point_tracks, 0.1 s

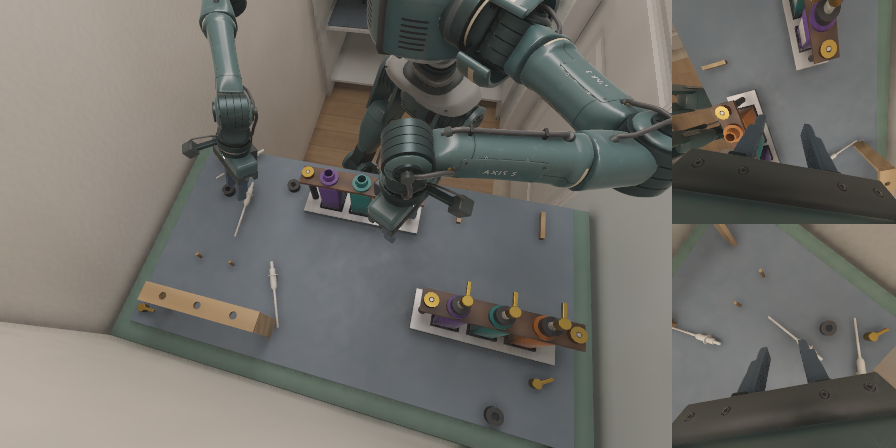R -232 -83 769, -21 59 78, -60 -71 37, 40. L 115 0 589, 14 43 89, -67 70 -23, 50. Base. Camera 783, -9 -39 -91
0: (233.7, 147.7, 0.676)
1: (241.7, 195.9, 0.758)
2: (229.0, 178.6, 0.781)
10: (402.4, 187.9, 0.482)
11: (387.1, 237.1, 0.581)
12: (411.7, 209.5, 0.597)
base: (0.000, 0.000, 0.000)

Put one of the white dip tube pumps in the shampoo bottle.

0: (242.9, 158.2, 0.687)
1: (250.9, 208.3, 0.759)
2: (232.9, 194.9, 0.778)
10: (407.1, 209.6, 0.457)
11: (387.5, 254.9, 0.559)
12: (413.0, 225.9, 0.575)
